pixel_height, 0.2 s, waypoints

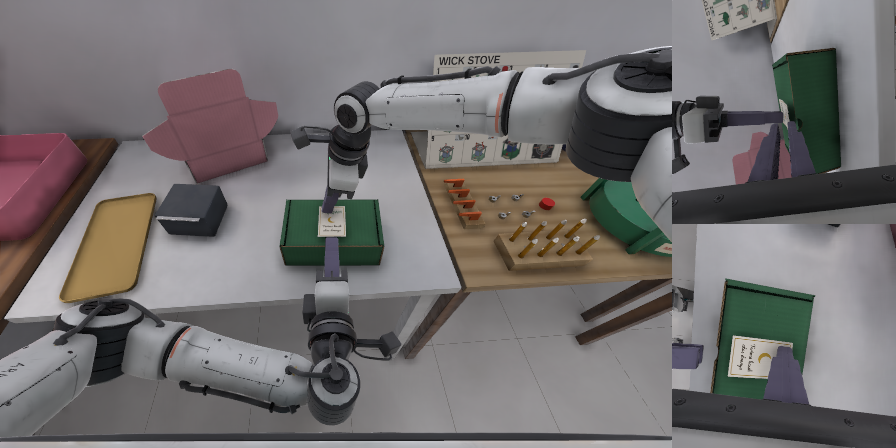R -19 474 427, -21 97 10, 0 -10 99, 0. L -8 462 307, -2 24 97, 0 97 -24, 13. Base. Head 0 52. Camera 569, 0 78 62, 100 0 0

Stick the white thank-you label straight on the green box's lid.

R327205102500500500526 L314243119500500500500 B500500500
